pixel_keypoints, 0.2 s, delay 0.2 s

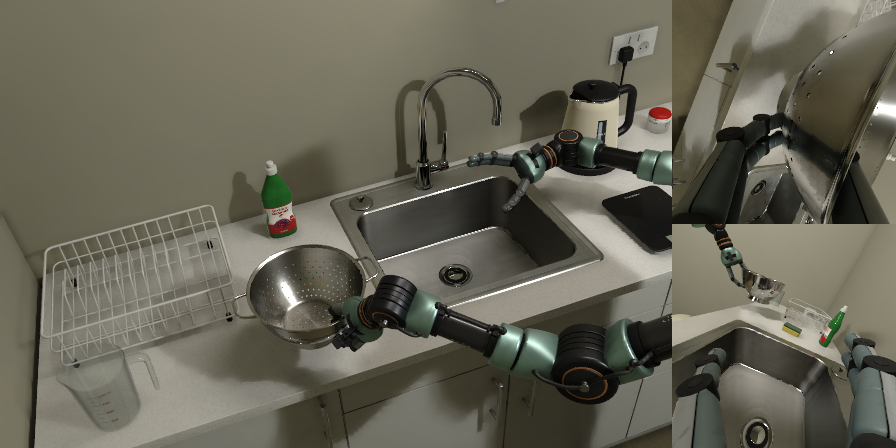R 374 -98 1614, -89 40 -23, -46 -80 39, 126, tips 0 -75 146, 12 74 147, -12 74 147. L 10 212 1316, -37 34 86, -60 -79 6, 0, tips 0 9 145, 12 -5 146, -12 -5 146. Camera 2021, -10 -77 -62

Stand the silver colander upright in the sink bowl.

R687401487664466496634407480t500516499i500482499m500482499 L536620514513633517518645516t500480489i500515492m500516491
